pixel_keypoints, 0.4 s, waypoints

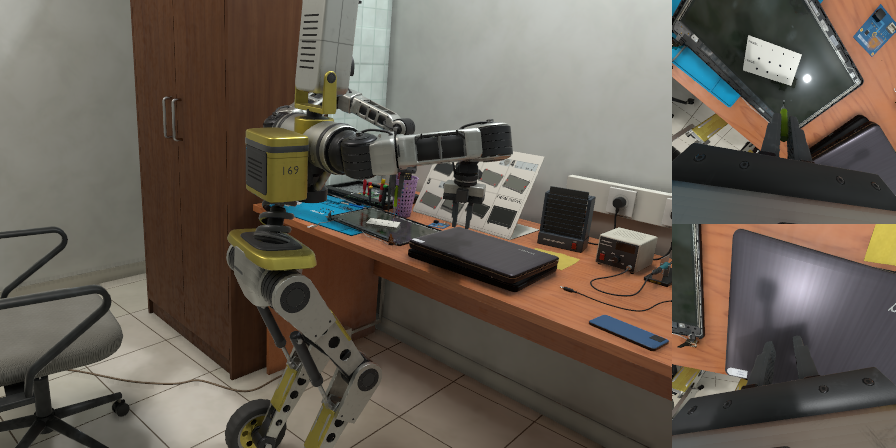R 365 -1 1659, -2 94 34, 93 15 -34, 26. L 195 -100 1837, -6 95 31, 97 12 -19, 10. Base. Camera 1320, 4 -96 -29

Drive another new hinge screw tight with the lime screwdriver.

R627439500 L560394524558446528553447518 B500500500
